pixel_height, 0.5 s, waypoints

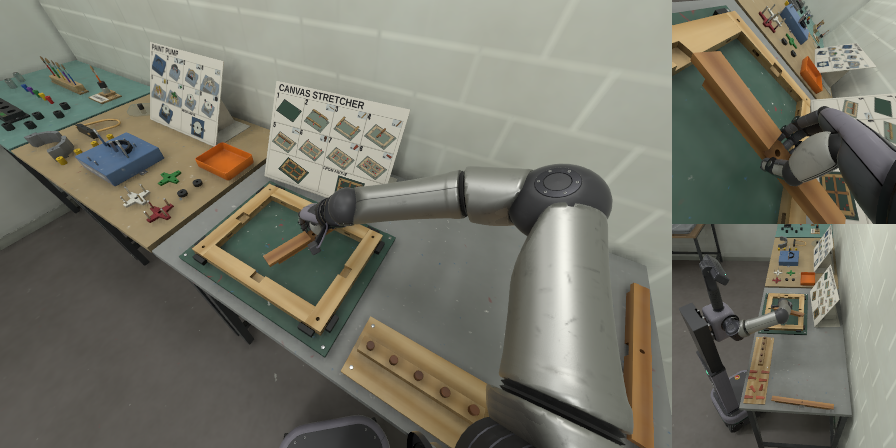R -60 517 412, -2 100 7, -70 -6 71, 24, tips 14 20 104, 17 57 105, 2 55 105, -11 54 102. Base. Head -8 49. Camera 585, 0 76 65, 100 0 0

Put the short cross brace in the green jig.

R284232056506463507485t503539481i499477491m502489495r501495499 B500500500
